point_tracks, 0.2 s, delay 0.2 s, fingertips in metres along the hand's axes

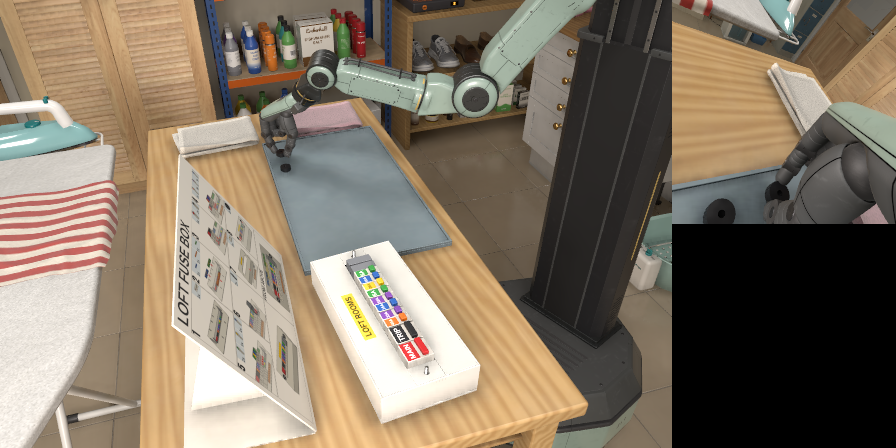R -143 -193 1462, 1 80 61, -86 -30 41, 8, tips 19 36 149, 21 75 150, 8 52 79, -13 50 71. Base. Camera 735, -5 -81 -59
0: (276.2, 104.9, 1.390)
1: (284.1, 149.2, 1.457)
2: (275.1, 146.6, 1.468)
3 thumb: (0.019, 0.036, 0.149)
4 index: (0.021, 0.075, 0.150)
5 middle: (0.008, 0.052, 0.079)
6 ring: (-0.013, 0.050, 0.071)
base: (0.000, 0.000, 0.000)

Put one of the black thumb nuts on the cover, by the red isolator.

0: (278.6, 87.3, 1.318)
1: (285.6, 134.3, 1.386)
2: (278.5, 132.6, 1.394)
3 thumb: (0.020, 0.048, 0.145)
4 index: (0.023, 0.063, 0.146)
5 middle: (0.008, 0.054, 0.076)
6 ring: (-0.013, 0.051, 0.067)
